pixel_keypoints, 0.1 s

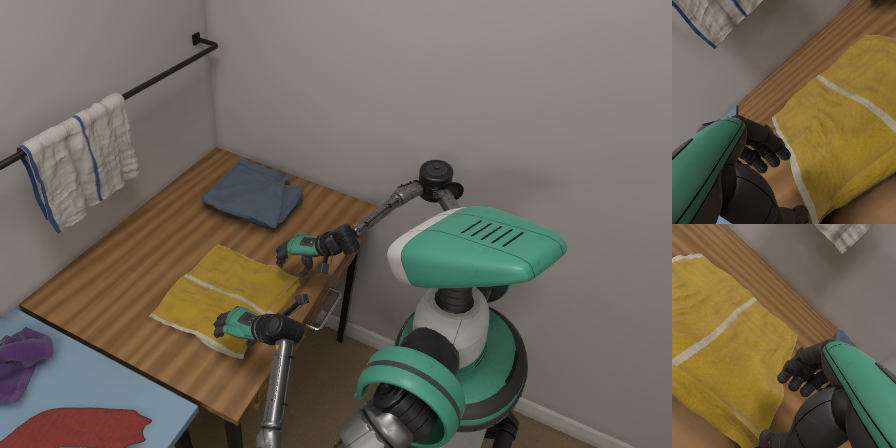R -125 125 1372, -28 64 72, -89 -45 5, 51, tips 15 14 124, 21 80 125, 4 79 125, -12 80 122, -28 82 109. L -242 274 1198, -30 61 74, 80 58 -15, 50, tips 15 -14 125, 21 -79 126, 4 -79 125, -13 -80 121, -28 -82 109. Base. Camera 1952, 9 -73 -67

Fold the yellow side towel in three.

R457514494464564491440547495t500499500i500500500m501500500r500500500l500500500 L402614493411666489386640495t500500500m500500500l500500500
